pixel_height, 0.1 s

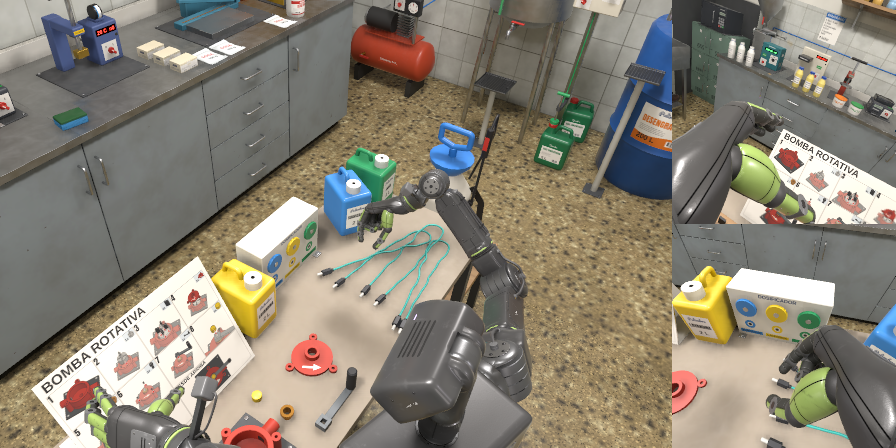R 125 977 1037, -29 84 -46, -79 6 61, 16, tips 15 25 124, 15 69 125, 6 44 75, -10 40 66, -21 39 59. L -269 774 464, -25 52 82, 97 18 19, 96, tips 15 12 123, 21 -106 124, 4 -106 125, -13 -107 122, -28 -104 102. Base. Camera 1180, 3 66 75, 100 -4 0

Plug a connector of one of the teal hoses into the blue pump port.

R371247155509496494499t500500500i500500500m500500500r500500500l500500500 L138394406 B500500500
